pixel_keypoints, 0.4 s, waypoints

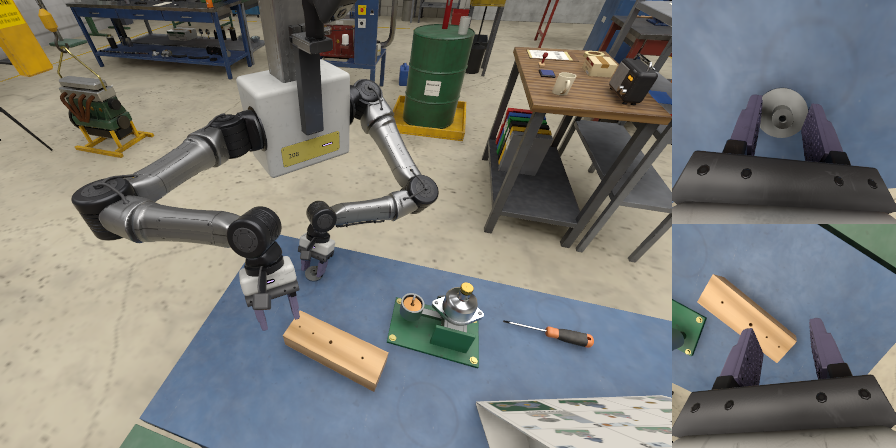R -110 173 599, 17 93 34, -93 26 -24, 51. L -69 135 955, -15 91 39, -89 -30 35, 44. Base. Camera 787, -2 -72 -69

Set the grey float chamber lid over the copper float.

R427550500 L482515502472565497481571508 B500500500
